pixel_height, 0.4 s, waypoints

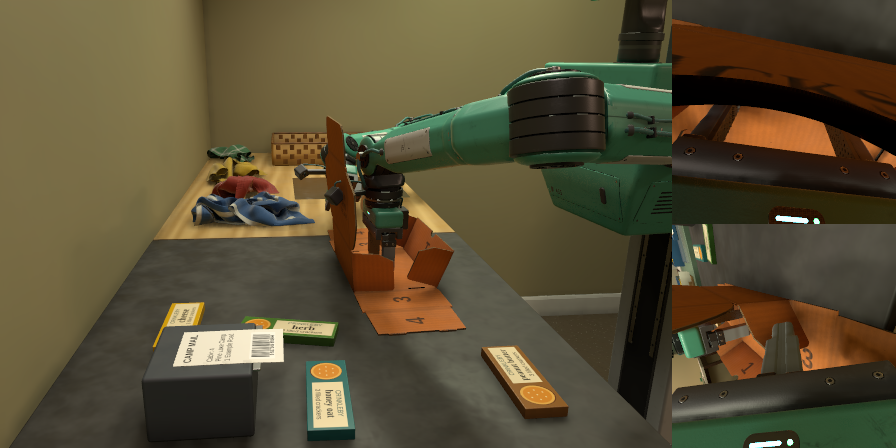R 13 333 1147, 1 58 -81, -24 79 56, 0. L 81 367 966, -1 100 0, -16 0 99, 90. Base. Camera 382, 0 28 96, 100 0 0

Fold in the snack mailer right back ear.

R355231041504501505500 L379276000500500500501 B500500500
